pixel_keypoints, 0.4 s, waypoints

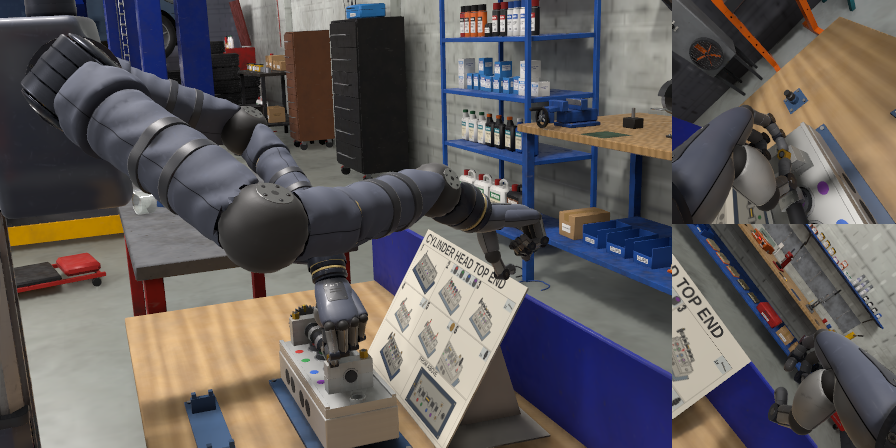R 277 67 1190, 42 85 30, 70 -52 49, 12, tips 17 28 107, 17 66 108, 6 43 74, -9 40 66, -21 39 59. L -3 229 1306, 5 97 24, -26 -22 94, 1, tips 17 -34 106, 21 -57 109, 6 -44 64, -10 -41 57, -22 -41 51. Base. Camera 1452, -5 -97 -23

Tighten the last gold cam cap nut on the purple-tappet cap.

R654462500676575499690555501t500500500i500500500m500500500r500500500l500500500 L492604498498705497495710500t501493496i500510494m500499499r500499499l500499499 B500500500
